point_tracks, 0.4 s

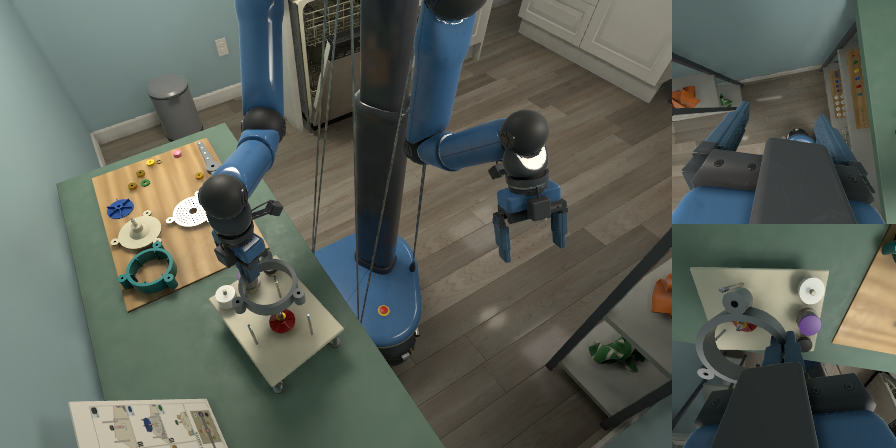R -177 99 873, 4 65 76, -78 -46 43, 9. L 369 43 802, 25 87 42, -96 26 2, 94. Base. Camera 930, -4 -63 -78
0: (235.9, 234.6, 0.781)
1: (253.4, 274.7, 0.867)
2: (243.8, 267.6, 0.879)
10: (526.8, 187.9, 0.752)
11: (501.3, 253.6, 0.804)
12: (560.3, 237.7, 0.801)
base: (0.000, 0.000, 0.000)

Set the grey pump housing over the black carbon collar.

0: (242.0, 250.2, 0.764)
1: (258.1, 287.1, 0.854)
2: (250.7, 282.3, 0.862)
10: (526.7, 187.5, 0.753)
11: (501.2, 253.2, 0.804)
12: (560.1, 237.4, 0.801)
